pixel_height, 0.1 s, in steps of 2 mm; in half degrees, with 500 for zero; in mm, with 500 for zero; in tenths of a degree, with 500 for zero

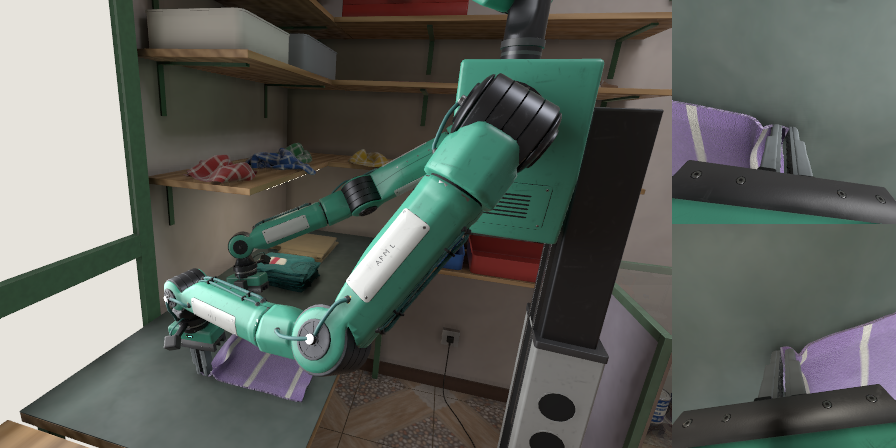R -215 571 970, 17 97 -15, 93 -21 -30, 4. L -273 572 727, 9 99 8, -96 7 27, 7. Base. Camera 1387, 1 28 96, 100 -5 0

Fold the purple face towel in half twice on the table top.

R252315406500500500499 L205369405499500497497 B500500500
